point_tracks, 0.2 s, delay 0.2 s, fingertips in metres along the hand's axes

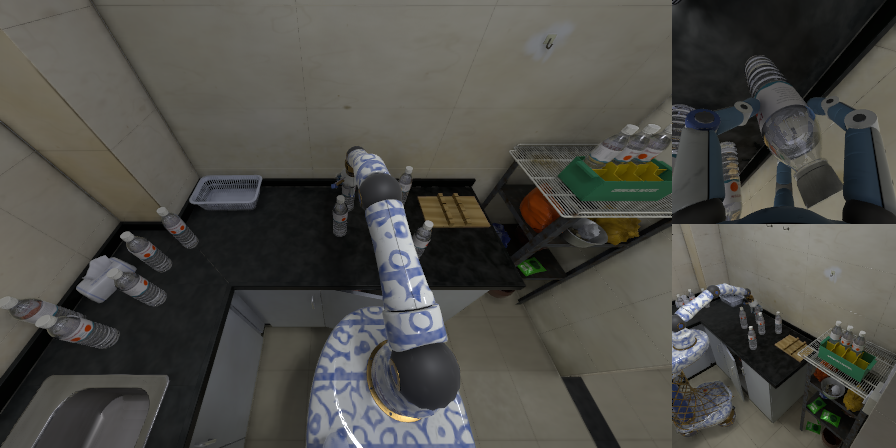R 61 -174 1024, -4 23 97, -9 -97 23, 59, tips 0 -38 146, 33 19 147, -31 18 147. Base. Head 0 52. Camera 850, 0 -62 -78
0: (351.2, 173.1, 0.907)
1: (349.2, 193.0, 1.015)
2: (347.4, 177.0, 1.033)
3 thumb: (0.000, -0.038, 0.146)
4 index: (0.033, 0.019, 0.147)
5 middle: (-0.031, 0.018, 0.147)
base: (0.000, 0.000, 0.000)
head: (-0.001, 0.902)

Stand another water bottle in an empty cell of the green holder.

0: (353.6, 161.7, 0.859)
1: (351.1, 182.2, 0.968)
2: (349.8, 168.9, 0.983)
3 thumb: (0.000, -0.027, 0.144)
4 index: (0.019, 0.011, 0.142)
5 middle: (-0.018, 0.010, 0.142)
head: (-0.003, 0.901)
